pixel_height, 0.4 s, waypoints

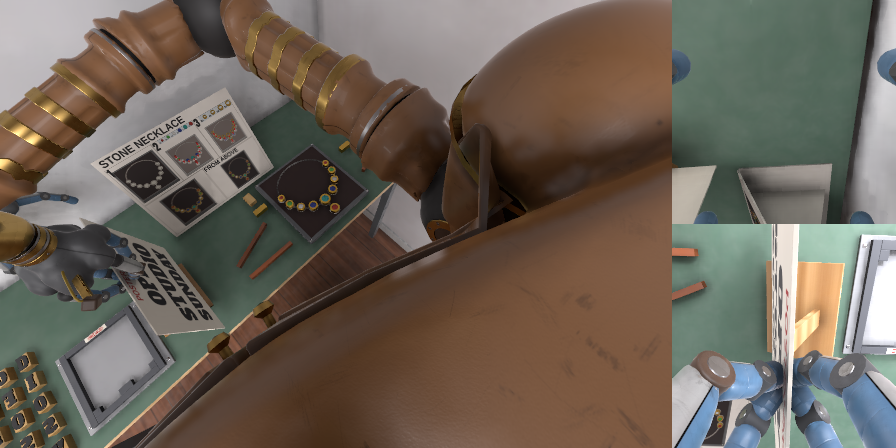R -446 539 115, -1 100 -1, -100 -1 -3, 0, tips 0 -10 176, 11 0 177, 1 9 177, -11 -1 175. L -755 641 240, 15 98 14, -99 14 10, 190, tips 0 105 179, 105 0 179, 0 -105 179, -105 0 179. Base. Camera 808, 0 92 40, 100 -1 0

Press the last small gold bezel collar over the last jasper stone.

R103267329500500500499t504525481i458496462m498457460r533510472 L056236167500500500499t500500500i500500501m500500501r500500501 B500500500
